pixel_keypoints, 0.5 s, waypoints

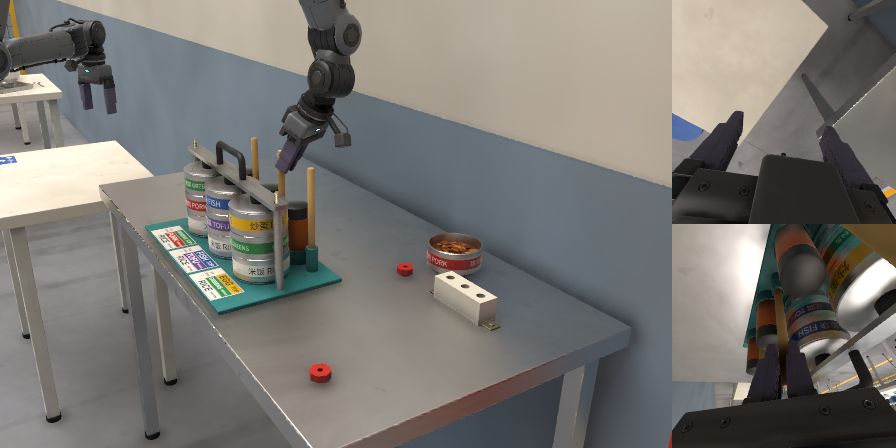R -101 -121 1315, -44 71 55, -49 32 -81, 13. L -688 -340 1896, 0 93 38, 84 21 -51, 94. Base. Camera 583, 0 -93 -38

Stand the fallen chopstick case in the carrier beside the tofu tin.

R474341501452409497447413505 L259261500
